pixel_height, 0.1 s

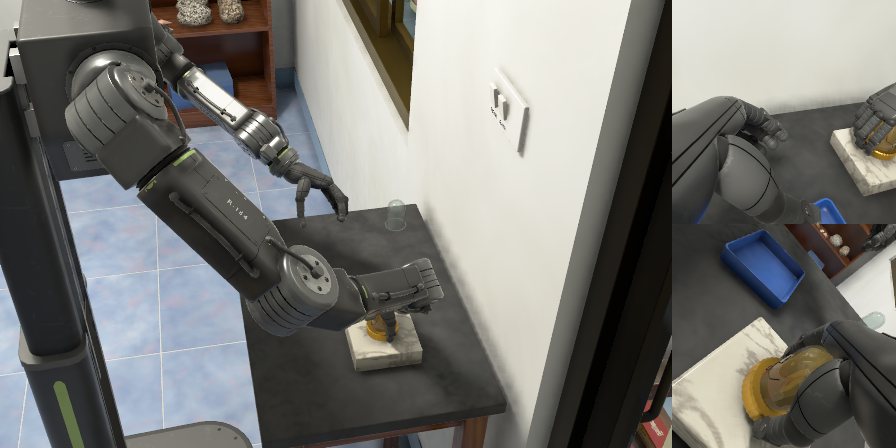R 86 1040 1027, 1 100 -1, -34 1 94, 49, tips 12 10 105, 18 72 105, 3 71 105, -11 64 102, -23 67 92. L -24 940 1211, 16 73 -66, -97 0 -24, 62, tips 13 -2 105, 18 -76 105, 3 -77 105, -10 -77 102, -24 -79 90. Base. Camera 1088, 0 62 79, 100 0 0

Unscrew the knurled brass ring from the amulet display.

R381325048500440501485t504535491i499479497m501489498r500499500l500501500 L322218148500500500501t500500500i500500500m500500500r500500500 B500500500
